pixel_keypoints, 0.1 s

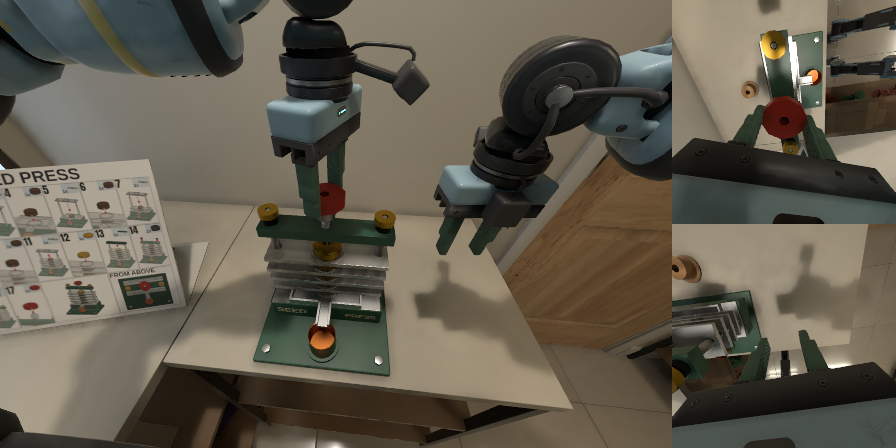R 188 32 339, 0 74 67, 100 0 1, 41. L -15 -39 300, 0 74 67, -45 60 -66, 53. Base. Head 5 42. Camera 451, 0 -74 -67

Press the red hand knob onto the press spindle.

R661425500 L483307506476475520498441491 B500500500
